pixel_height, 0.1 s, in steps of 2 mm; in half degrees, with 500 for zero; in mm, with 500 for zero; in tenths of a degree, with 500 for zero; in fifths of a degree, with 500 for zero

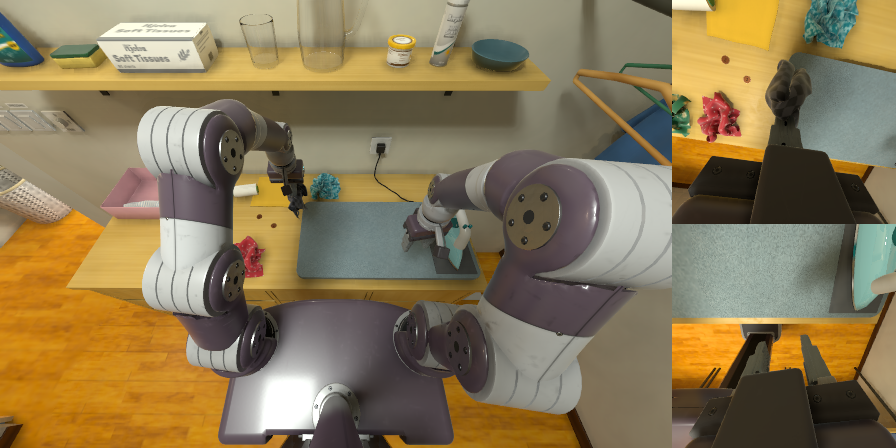R 219 556 289, 0 100 0, 98 0 18, 46. L -142 549 481, 0 99 14, 100 0 0, 2. Base. Head 0 57. Camera 1679, 0 84 54, 100 0 0

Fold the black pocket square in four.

R414243561500500500500 L291189565500500500502 B500494500
